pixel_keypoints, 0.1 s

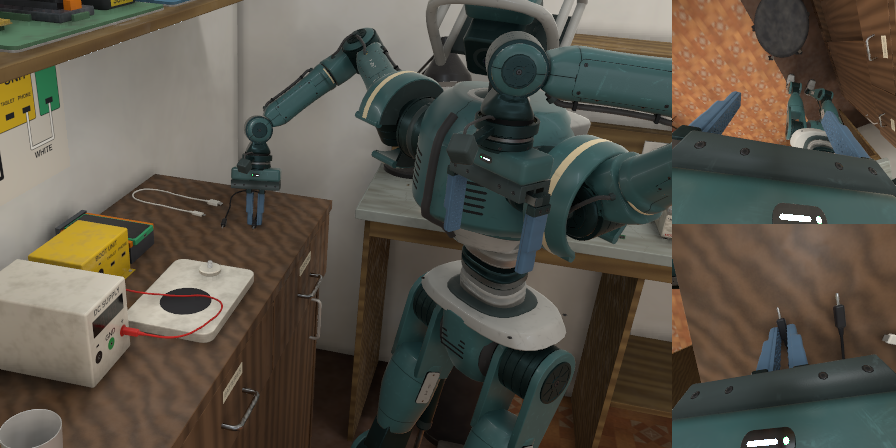R -189 -11 1633, -6 98 18, -100 -6 -1, 10. L 179 19 832, -6 90 43, -55 -39 74, 110. Base. Camera 713, 6 -90 -43

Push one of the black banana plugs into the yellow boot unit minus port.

R419410493422487493413486493 L665379500 B500500500
